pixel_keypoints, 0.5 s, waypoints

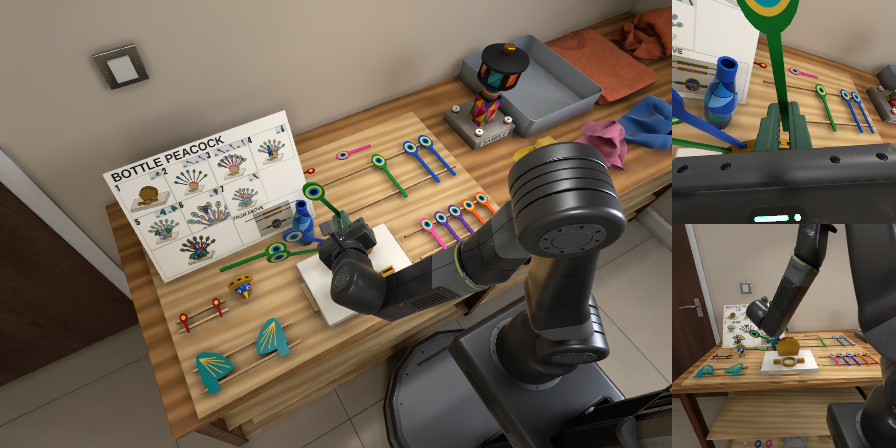R 10 -12 888, -12 -55 83, 82 -52 -23, 9. Base. Camera 944, 2 -53 -85

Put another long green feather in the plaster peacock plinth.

R519564519494514502502506509 B500500500
